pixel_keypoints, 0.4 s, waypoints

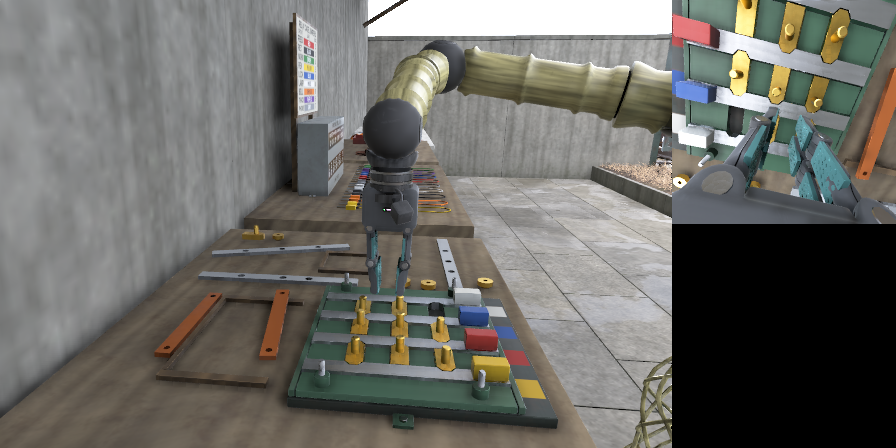R 82 85 777, 0 96 27, -98 -5 18, 25. Base. Camera 373, 1 -97 -26

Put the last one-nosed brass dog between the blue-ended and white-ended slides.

R501437667511535652491530668 B500500500
